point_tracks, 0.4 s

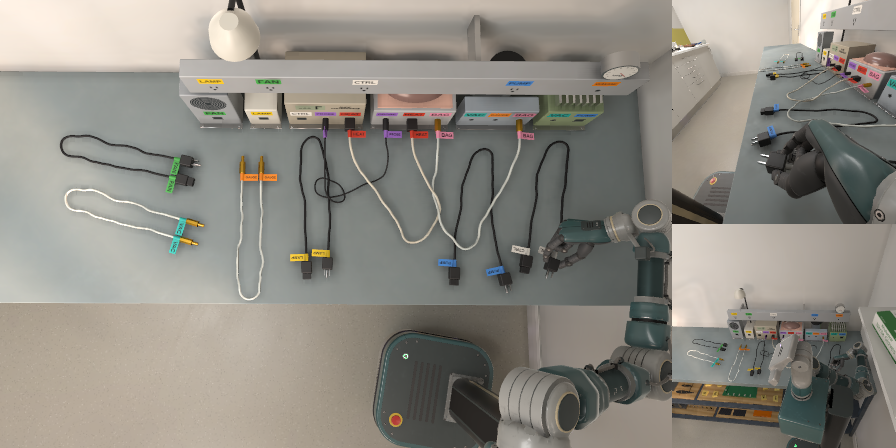R 517 88 1217, -28 68 68, -91 -41 3, 9, tips 15 30 124, 15 65 125, 7 44 65, -10 41 58, -21 40 52. Base. Camera 2125, 0 -13 -99
0: (584.9, 225.7, 1.136)
1: (559.5, 262.5, 1.216)
2: (548.1, 257.5, 1.217)
3: (0.015, 0.030, 0.124)
4: (0.015, 0.065, 0.125)
5: (0.007, 0.044, 0.065)
6: (-0.010, 0.041, 0.058)
7: (-0.021, 0.040, 0.052)
base: (0.000, 0.000, 0.000)

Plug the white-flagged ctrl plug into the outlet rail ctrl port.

0: (583.8, 225.7, 1.136)
1: (556.5, 261.7, 1.217)
2: (548.7, 258.2, 1.218)
3: (0.019, 0.063, 0.110)
4: (0.022, 0.032, 0.110)
5: (0.006, 0.045, 0.063)
6: (-0.011, 0.042, 0.056)
7: (-0.021, 0.041, 0.051)
